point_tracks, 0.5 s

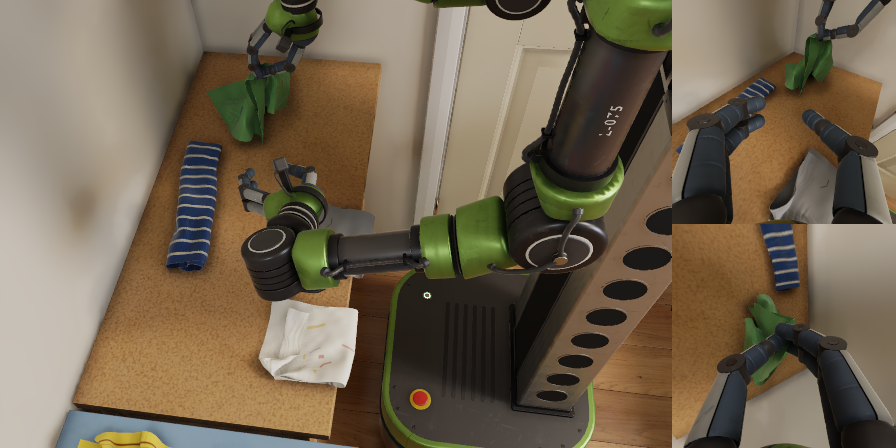R -131 -271 1132, -53 53 66, -84 -40 -36, 0, tips 0 -5 146, 12 0 144, -12 6 148. L -106 -77 1027, -41 -46 79, 90 -36 26, 40, tips 0 29 146, 12 -28 146, -12 -28 147. Base. Camera 1697, -3 -57 -82
0: (294.0, 17.3, 1.053)
1: (265.3, 70.7, 1.136)
2: (255.2, 65.1, 1.129)
3: (0.000, -0.005, 0.146)
4: (0.012, 0.000, 0.144)
5: (-0.012, 0.006, 0.148)
10: (295.6, 207.7, 0.932)
11: (285.7, 168.0, 1.035)
12: (250.7, 180.7, 1.019)
13: (0.000, 0.029, 0.146)
14: (0.012, -0.028, 0.146)
15: (-0.012, -0.028, 0.147)
base: (0.000, 0.000, 0.000)

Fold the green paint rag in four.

0: (311.2, 11.2, 0.989)
1: (271.0, 63.5, 1.067)
2: (261.1, 56.6, 1.058)
3: (0.000, 0.017, 0.133)
4: (0.012, -0.011, 0.139)
5: (-0.012, -0.015, 0.137)
10: (295.4, 207.7, 0.932)
11: (285.5, 168.0, 1.035)
12: (250.6, 180.7, 1.019)
13: (0.000, 0.029, 0.145)
15: (-0.012, -0.029, 0.146)
